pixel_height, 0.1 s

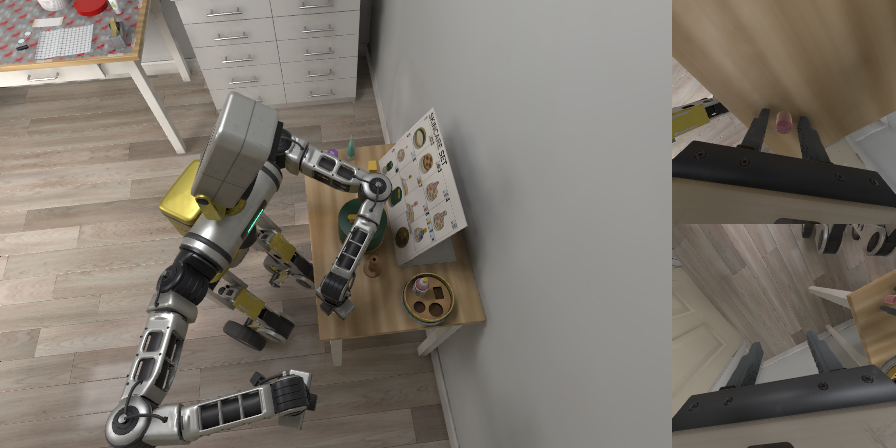R -95 1010 52, 0 100 0, 19 0 98, 62. L -13 1183 319, 0 100 0, 73 0 -68, 40. Base. Camera 1200, -1 89 46, 100 1 0

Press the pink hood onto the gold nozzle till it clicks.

L334308017500500500460 B500500500
